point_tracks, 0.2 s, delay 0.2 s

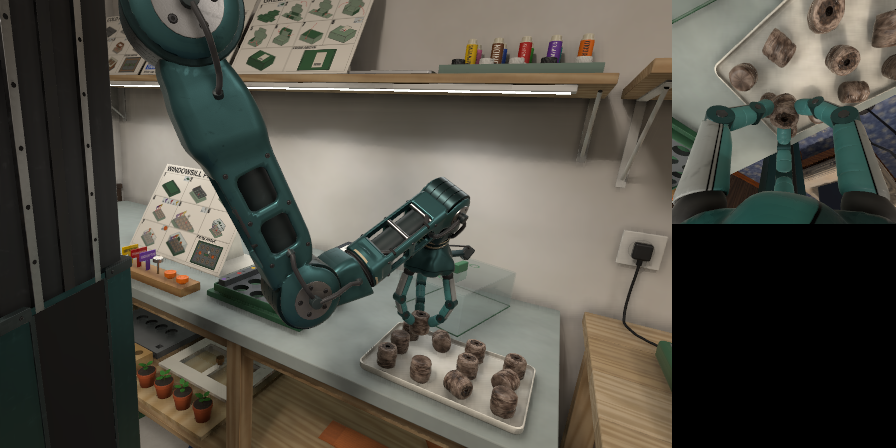R 162 174 730, -7 97 24, -11 23 -97, 29, tips 0 -22 152, 20 12 152, -20 12 152. Base. Camera 421, 7 -97 -24
0: (427.9, 254.4, 0.702)
1: (418.7, 308.3, 0.754)
2: (421.3, 320.1, 0.706)
3: (0.000, -0.022, 0.152)
4: (0.020, 0.012, 0.152)
5: (-0.020, 0.012, 0.152)
base: (0.000, 0.000, 0.000)

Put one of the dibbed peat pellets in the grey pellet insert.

0: (381.4, 234.5, 0.751)
1: (374.8, 287.7, 0.796)
2: (375.9, 294.6, 0.762)
3: (0.000, -0.015, 0.149)
4: (0.012, 0.007, 0.148)
5: (-0.010, 0.006, 0.148)
